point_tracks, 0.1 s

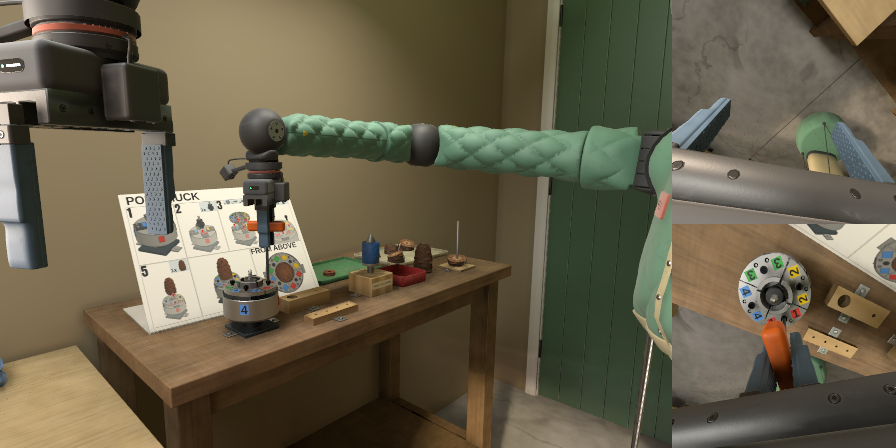R -136 32 890, 1 99 16, 18 -16 97, 15. L -168 6 331, 1 99 16, 30 -15 94, 110. Base. Camera 350, -1 -99 -16
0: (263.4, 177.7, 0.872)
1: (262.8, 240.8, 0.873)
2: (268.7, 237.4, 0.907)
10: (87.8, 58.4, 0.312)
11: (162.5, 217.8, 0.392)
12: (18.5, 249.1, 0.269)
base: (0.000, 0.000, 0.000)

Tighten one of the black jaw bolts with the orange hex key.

0: (262.7, 170.6, 0.870)
1: (264.1, 233.3, 0.879)
2: (266.3, 231.4, 0.899)
10: (86.7, 59.1, 0.312)
11: (161.6, 218.2, 0.392)
12: (17.5, 249.8, 0.270)
